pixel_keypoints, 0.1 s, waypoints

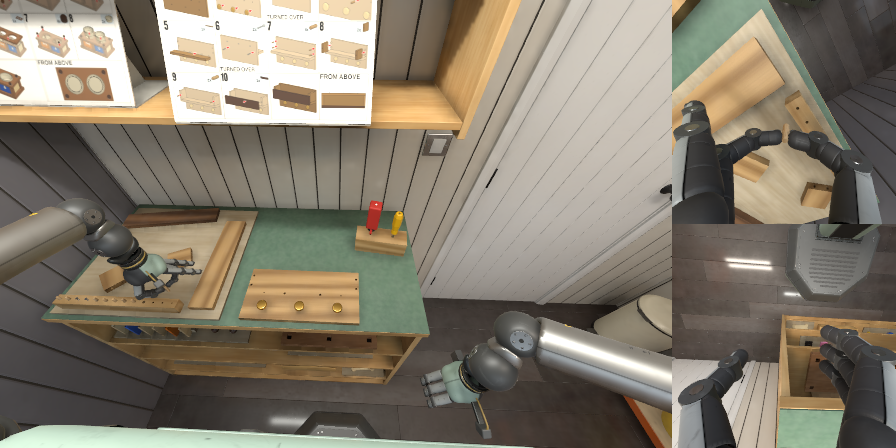R 285 422 620, -1 69 73, -99 7 -8, 84, tips 0 -52 145, 23 49 146, 0 50 147, -23 50 147. L -507 192 733, 3 66 75, -65 58 -49, 4, tips 0 13 129, 23 -90 139, 0 -9 130, -23 -91 139. Base. Head 2 47. Camera 1641, 0 -68 -73

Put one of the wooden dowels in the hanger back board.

R629730501631742501589751500t500500500i500500500m500499500r500500500 L346566503363600506368595499t500498498i500499499m500505498r500500500 B500500500 E499500
